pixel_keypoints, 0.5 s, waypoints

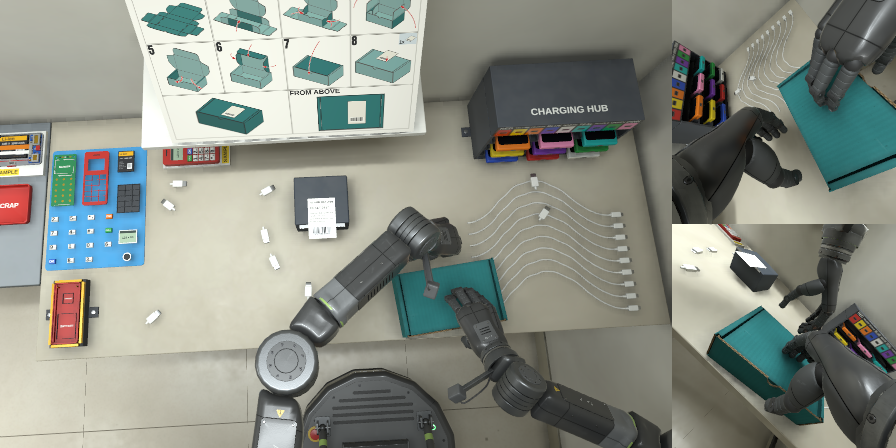R 258 200 1076, -5 5 100, -32 -95 3, 78, tips 15 0 124, 21 93 126, 4 94 125, -13 93 122, -28 95 107. L 196 64 1088, -20 26 94, -96 15 -25, 63, tips 15 -7 125, 21 -85 125, 4 -85 125, -13 -87 122, -27 -85 109. Base. Camera 1984, 0 -22 -98

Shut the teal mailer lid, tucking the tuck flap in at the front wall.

R636642508624663506612601508t500499500i500500500m500493501r500500500l500500500 L586530471555556479582543473t500488500i500511500m500510500r500511500l500507500 B500500500
